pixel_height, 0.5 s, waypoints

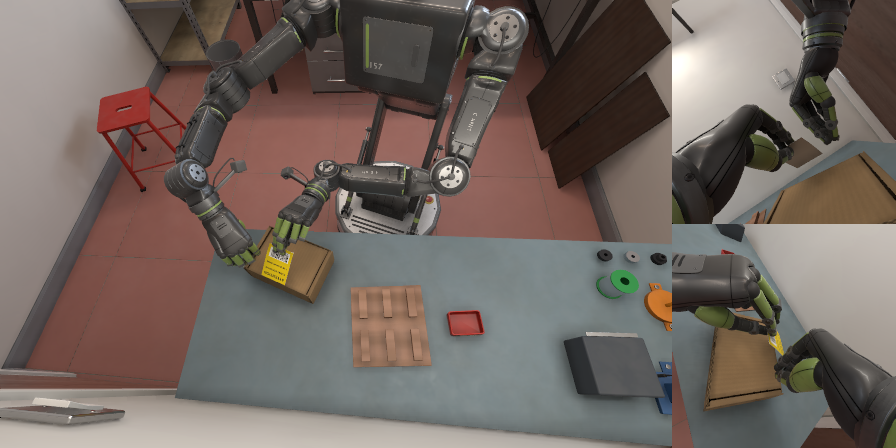R -254 684 290, 10 99 -5, 57 -10 -82, 0, tips 15 41 124, 21 51 126, 4 51 125, -13 51 121, -27 53 109. L -181 663 287, -37 50 -79, 20 87 46, 0, tips 15 -39 124, 24 -50 125, 6 -50 125, -10 -42 56, -22 -42 51. Base. Camera 813, -7 88 46, 100 8 0

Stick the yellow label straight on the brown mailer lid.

R252251129t501504499i500497499m500499499r500500500l500500500 L279248146500500500500t500491497i499504499m499506497r500500500l501500501 B500500500
